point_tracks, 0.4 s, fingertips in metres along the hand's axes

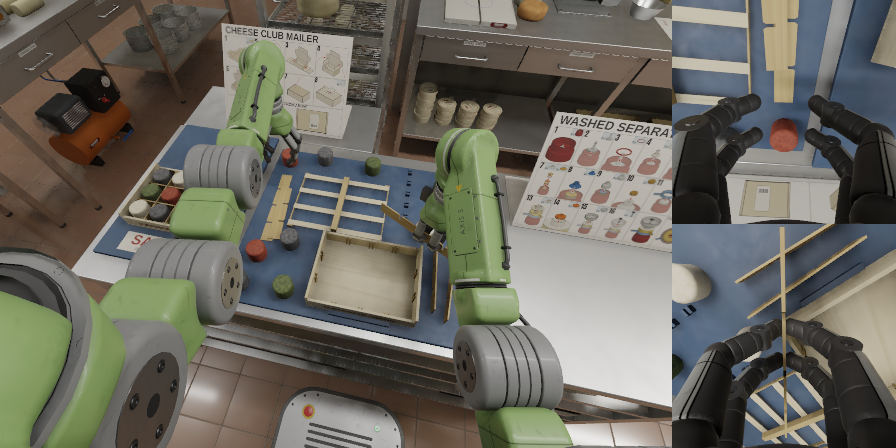R 216 33 702, 3 57 82, -70 60 -39, 0, tips 18 -6 146, 18 7 146, -18 6 146, -18 -6 146. L -153 -189 850, 0 56 83, -99 -13 8, 42, tips 18 29 147, 18 -29 146, -18 -29 147, -18 30 147. Base. Head 12 56. Camera 722, 0 -56 -83
0: (444.3, 204.6, 0.603)
1: (433.2, 234.7, 0.705)
2: (428.1, 240.2, 0.698)
3 thumb: (0.018, -0.006, 0.146)
4 index: (0.018, 0.007, 0.146)
5 middle: (-0.018, 0.006, 0.146)
6 ring: (-0.018, -0.006, 0.146)
10: (271.7, 117.1, 0.750)
11: (268.1, 152.7, 0.853)
12: (290.3, 155.1, 0.847)
13 thumb: (0.018, 0.029, 0.147)
14 index: (0.018, -0.029, 0.146)
15 middle: (-0.018, -0.029, 0.147)
16 ring: (-0.018, 0.030, 0.147)
base: (0.000, 0.000, 0.000)
head: (0.208, 0.977)

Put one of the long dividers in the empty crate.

0: (395.4, 217.4, 0.596)
1: (390.3, 244.9, 0.700)
2: (388.7, 252.4, 0.689)
3 thumb: (0.018, 0.015, 0.133)
4 index: (0.018, -0.026, 0.125)
5 middle: (-0.018, -0.024, 0.125)
6 ring: (-0.018, 0.025, 0.125)
10: (271.6, 117.3, 0.751)
11: (268.0, 152.8, 0.853)
12: (290.1, 155.2, 0.848)
16 ring: (-0.018, 0.029, 0.147)
head: (0.211, 0.977)
